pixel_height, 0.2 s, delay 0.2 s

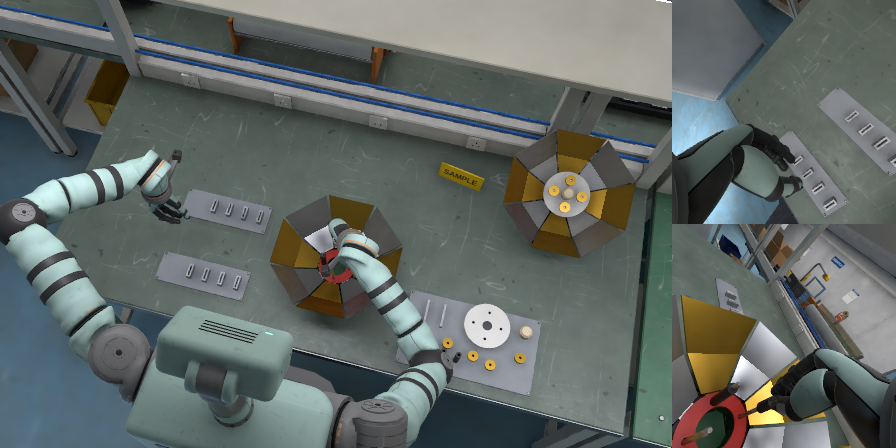R -19 1582 672, -1 100 9, -34 -9 94, 3, tips 13 31 104, 17 44 105, 4 50 106. L -384 1502 698, 57 80 -17, 81 -59 -7, 16, tips 13 -25 105, 20 -54 105, 6 -54 106. Base. Camera 1718, -1 91 41, 100 1 0

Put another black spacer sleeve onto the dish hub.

R337246089500500500497t500507498i500498499m500494498 L180216217500500500501t500500500i500501500m500500500 B500500500
